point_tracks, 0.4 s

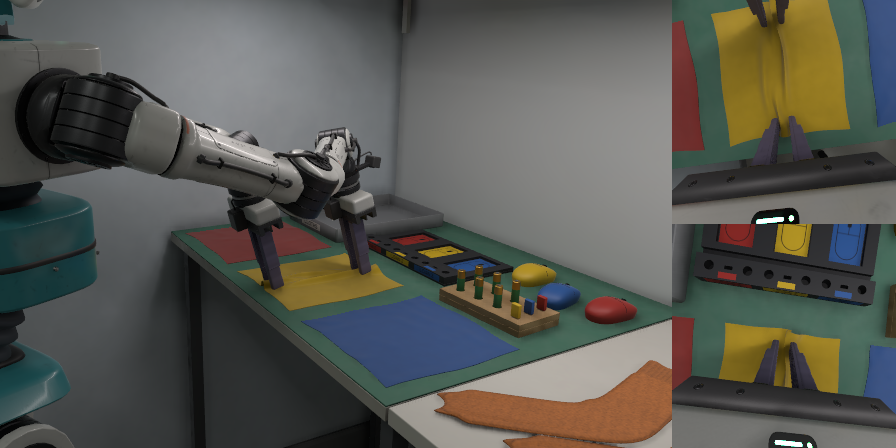R 50 83 1387, 20 90 40, 51 25 -82, 20. L -119 105 1296, 21 90 39, 51 24 -83, 19. Base. Camera 474, 2 -96 -27
0: (348.0, 210.7, 1.339)
1: (354.1, 261.1, 1.403)
2: (364.8, 267.0, 1.370)
10: (256.2, 221.4, 1.249)
11: (276.6, 281.4, 1.280)
12: (267.7, 275.1, 1.312)
base: (0.000, 0.000, 0.000)

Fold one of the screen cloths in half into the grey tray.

0: (348.8, 212.7, 1.340)
1: (356.4, 264.0, 1.399)
2: (363.3, 267.9, 1.377)
10: (256.5, 223.6, 1.250)
11: (275.3, 282.3, 1.286)
12: (269.4, 278.0, 1.308)
